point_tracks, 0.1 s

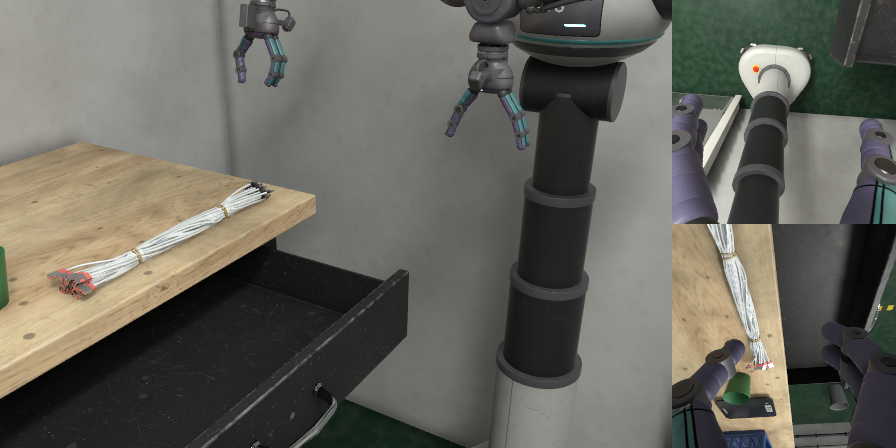R -116 -216 1010, -10 97 22, 84 20 -50, 43, tips 0 -28 97, 8 26 97, -8 26 97. L 194 -115 884, 1 91 40, -84 -21 50, 83, tips 0 50 96, 8 -49 97, -8 -49 97. Camera 1352, -1 -91 -40
0: (262.8, -8.7, 0.983)
1: (239.8, 74.3, 1.025)
2: (273.4, 78.4, 0.994)
3: (0.000, -0.028, 0.097)
4: (0.008, 0.026, 0.097)
5: (-0.008, 0.026, 0.097)
10: (492.6, 38.9, 0.835)
11: (448.4, 128.5, 0.910)
12: (524.4, 140.0, 0.858)
13: (0.000, 0.050, 0.096)
14: (0.008, -0.049, 0.097)
15: (-0.008, -0.049, 0.097)

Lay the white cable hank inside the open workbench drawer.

0: (231.7, -10.7, 0.979)
1: (203.1, 71.8, 1.017)
2: (241.7, 76.8, 0.981)
3: (0.000, -0.033, 0.096)
4: (0.008, 0.032, 0.097)
5: (-0.008, 0.032, 0.097)
10: (492.8, 38.6, 0.835)
11: (448.6, 128.2, 0.910)
12: (524.5, 139.7, 0.858)
